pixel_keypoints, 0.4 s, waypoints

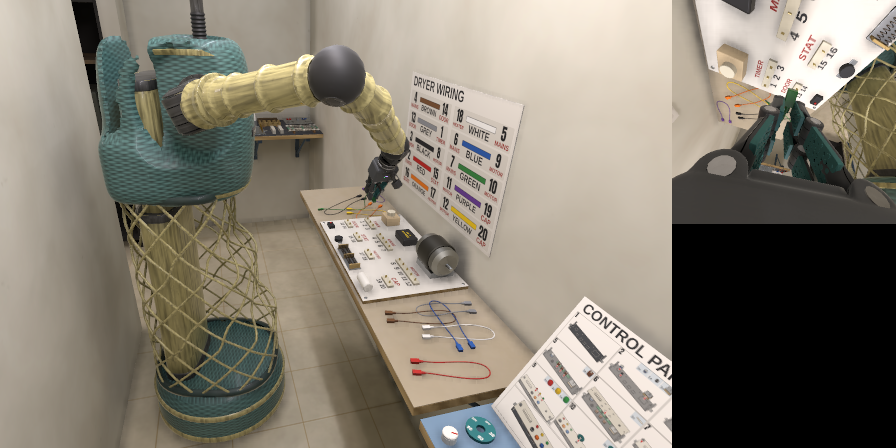R 126 -114 1475, -24 54 81, -92 14 -37, 11. Base. Camera 1589, 3 -89 -45

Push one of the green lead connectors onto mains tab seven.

R559467478550487486545488490 B500500500
